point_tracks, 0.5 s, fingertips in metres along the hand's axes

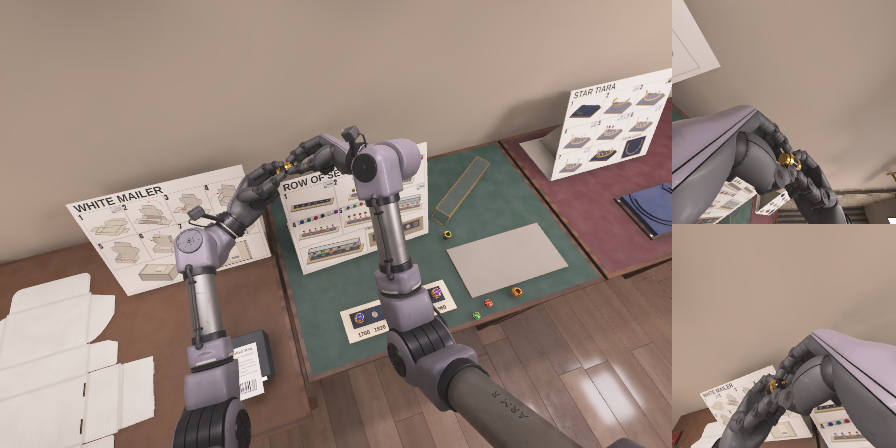R -89 -123 643, -89 36 26, -10 -73 68, 12, tips 15 33 125, 22 61 125, 5 59 125, -12 44 55, -28 41 51. L -118 -110 650, 87 -44 -21, 16 67 -73, 14, tips 15 -32 123, 22 -62 125, 5 -61 125, -12 -43 56, -28 -40 51. Base. Head -17 60. Camera 877, 0 -50 -87
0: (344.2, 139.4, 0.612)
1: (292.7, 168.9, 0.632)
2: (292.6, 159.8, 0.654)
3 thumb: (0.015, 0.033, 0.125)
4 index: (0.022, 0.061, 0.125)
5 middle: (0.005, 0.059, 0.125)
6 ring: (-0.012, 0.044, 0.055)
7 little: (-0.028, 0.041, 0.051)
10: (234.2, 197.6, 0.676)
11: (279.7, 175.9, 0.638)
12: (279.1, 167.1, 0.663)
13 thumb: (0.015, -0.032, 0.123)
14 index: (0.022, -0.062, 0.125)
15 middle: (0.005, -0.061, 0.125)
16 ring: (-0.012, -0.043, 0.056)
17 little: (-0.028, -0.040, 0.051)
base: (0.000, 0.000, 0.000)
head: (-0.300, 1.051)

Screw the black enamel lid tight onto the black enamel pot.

0: (342.5, 137.5, 0.609)
1: (290.3, 164.1, 0.634)
2: (293.5, 163.6, 0.653)
3 thumb: (0.017, 0.044, 0.122)
4 index: (0.022, 0.054, 0.123)
5 middle: (0.005, 0.057, 0.124)
10: (235.4, 198.4, 0.679)
11: (281.3, 175.9, 0.649)
12: (278.4, 168.2, 0.655)
13 thumb: (0.016, -0.045, 0.119)
14 index: (0.021, -0.053, 0.122)
15 middle: (0.005, -0.055, 0.122)
